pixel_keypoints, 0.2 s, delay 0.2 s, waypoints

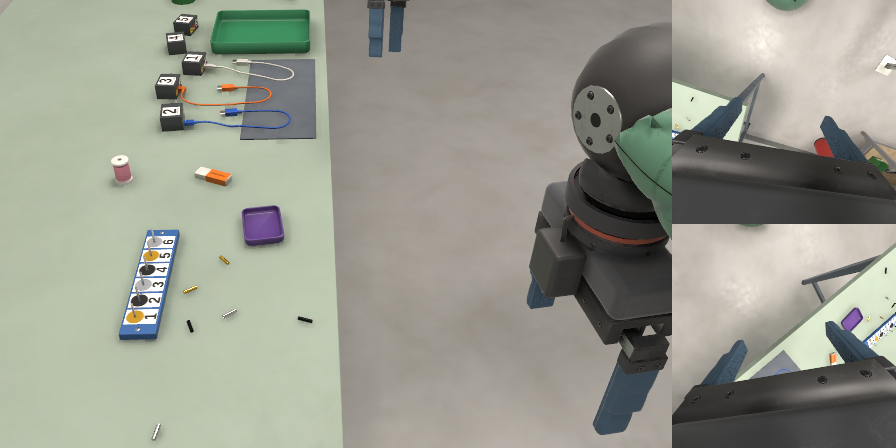R 82 -293 1145, -3 95 32, -33 29 -90, 110. L 178 94 518, 0 77 63, 17 62 -76, 110. Camera 686, 0 -77 -64

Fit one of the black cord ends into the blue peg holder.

R546141501554249496531254496 L776502499777795500701596500
